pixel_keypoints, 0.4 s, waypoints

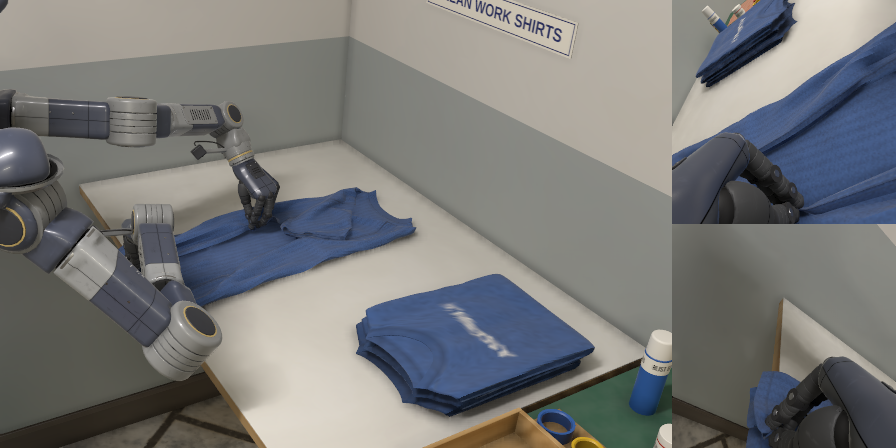R -409 77 1638, -15 74 65, -34 -66 67, 0, tips 14 40 125, 24 49 125, 6 50 125, -10 43 56, -22 42 51. L -181 -2 1793, -7 88 47, -78 -34 52, 0, tips 14 -40 125, 24 -46 124, 6 -49 126, -10 -43 56, -22 -42 51. Base. Camera 1692, 7 -88 -47

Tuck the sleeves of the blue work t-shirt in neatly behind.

R298489500300562499298549501t507540478i494480490m499482489r499500501l501499500 L422427496418498496424502496t507459477i493517491m497521486r500500500l500500500
